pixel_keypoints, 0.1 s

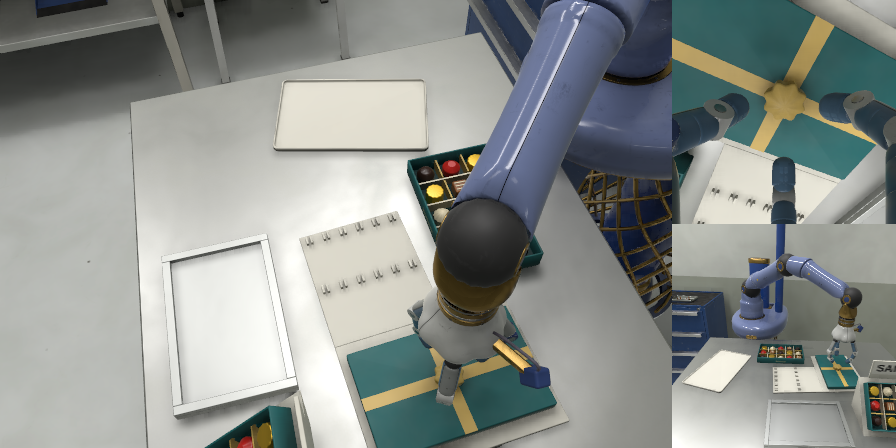R 137 159 712, 6 57 82, -97 21 -8, 54, tips 0 -35 147, 30 17 147, -30 17 147. Camera 1657, -6 -58 -82

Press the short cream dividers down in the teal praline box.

R626631501644690501585711500t500499500i500500500m500500500
